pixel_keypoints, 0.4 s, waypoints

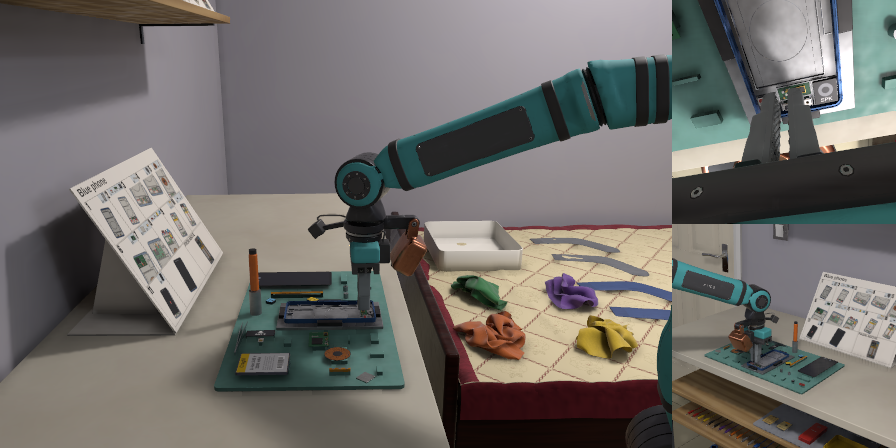R 50 139 1043, 1 96 29, -1 -29 96, 9. Base. Camera 1274, -1 -96 -29

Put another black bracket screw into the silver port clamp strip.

R508495586508585587508578580 B500500500
